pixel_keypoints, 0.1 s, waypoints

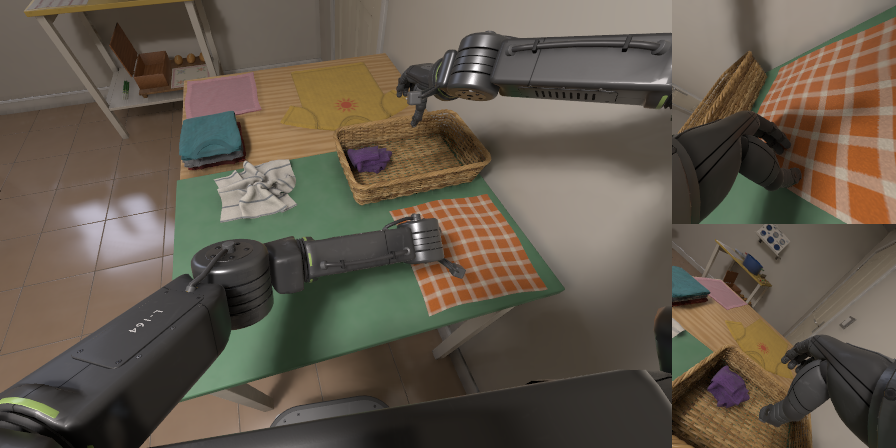R 144 -235 604, -7 35 93, -25 -91 32, 62, tips 13 2 104, 17 77 105, 3 77 105, -11 77 102, -23 78 91. L 197 64 686, 0 57 82, -49 71 -49, 28, tips 13 -19 104, 18 -60 105, 3 -60 105, -11 -60 102, -23 -61 92. Base. Head -8 55. Camera 1412, 0 -57 -82

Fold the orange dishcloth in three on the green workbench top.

R592246499578350499564298501t500499500i500500500m500500500r500500500l500500500 L600495503581552504588531499t500499500i500500500m500500500r500500500l500500500 B500500500 E502499
